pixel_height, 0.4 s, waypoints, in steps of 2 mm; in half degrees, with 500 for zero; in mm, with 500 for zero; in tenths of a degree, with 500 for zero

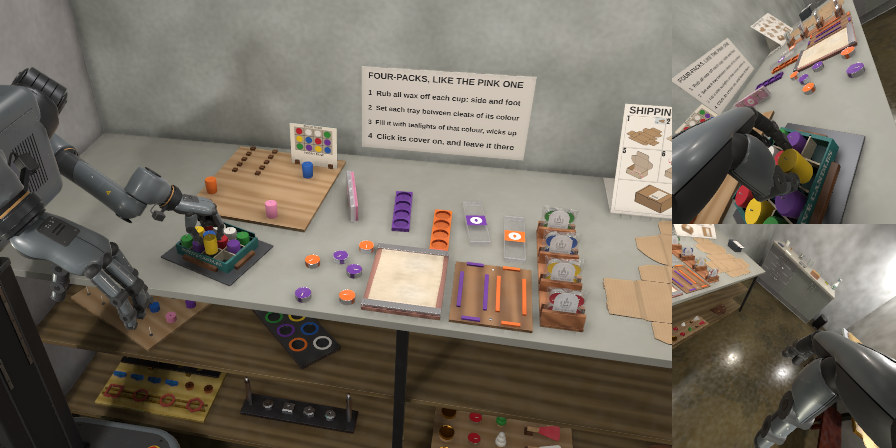R -324 566 635, 0 100 0, 98 0 -19, 96, tips 17 -13 122, 29 106 123, 6 107 125, -18 107 121. L -354 997 1348, 11 99 2, -92 11 -38, 16, tips 16 -24 124, 25 -68 125, 6 -45 64, -14 -43 56. Base. Camera 1883, -2 58 81, 100 3 0

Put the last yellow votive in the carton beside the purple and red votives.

R099297659 L210243430501500500485t502489498i499510497m500501500r500501500 B500500500
